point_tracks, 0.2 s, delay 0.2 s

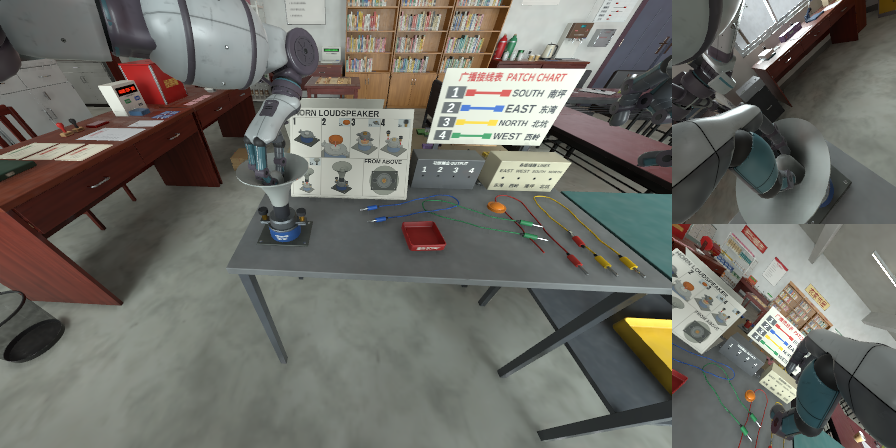R 461 -133 347, 19 43 88, 1 -90 43, 40, tips 22 17 145, 22 99 147, 9 54 93. L -153 -124 551, 0 75 66, 38 -61 69, 26, tips 21 -34 153, 30 -80 154, 6 -80 154. Base. Camera 1273, 0 -75 -66
0: (743.5, 51.1, 0.240)
1: (644.2, 151.7, 0.334)
2: (622.3, 123.3, 0.360)
3: (0.022, 0.017, 0.145)
4: (0.022, 0.099, 0.147)
5: (0.009, 0.054, 0.093)
10: (261.9, 121.1, 0.471)
11: (277.8, 168.2, 0.567)
12: (267.0, 176.8, 0.535)
13: (0.021, -0.034, 0.153)
14: (0.030, -0.080, 0.154)
15: (0.006, -0.080, 0.154)
base: (0.000, 0.000, 0.000)

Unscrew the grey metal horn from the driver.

0: (743.7, 51.0, 0.240)
1: (644.4, 151.7, 0.333)
2: (622.4, 123.2, 0.359)
3: (0.021, 0.017, 0.145)
4: (0.021, 0.099, 0.146)
10: (261.6, 122.0, 0.470)
11: (272.8, 170.2, 0.561)
12: (271.6, 176.4, 0.538)
13: (0.026, -0.074, 0.137)
14: (0.029, -0.056, 0.145)
15: (0.007, -0.067, 0.149)
